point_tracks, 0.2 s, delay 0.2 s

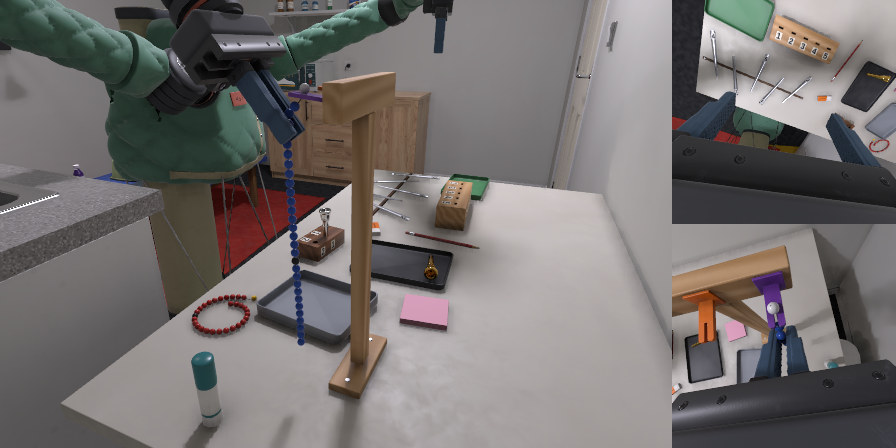R -50 -99 424, 57 82 8, -40 37 -84, 8. L 254 -435 1015, 1 92 40, -23 39 -89, 110. Camera 422, -1 -92 -40
0: (217.3, 26.8, 0.414)
1: (292.7, 124.7, 0.436)
2: (279.1, 129.3, 0.412)
10: (442.6, -8.8, 0.967)
11: (437.6, 46.9, 0.957)
12: (438.2, 46.5, 1.073)

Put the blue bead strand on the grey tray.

0: (209.7, 13.9, 0.412)
1: (270.9, 122.9, 0.442)
2: (260.3, 126.1, 0.424)
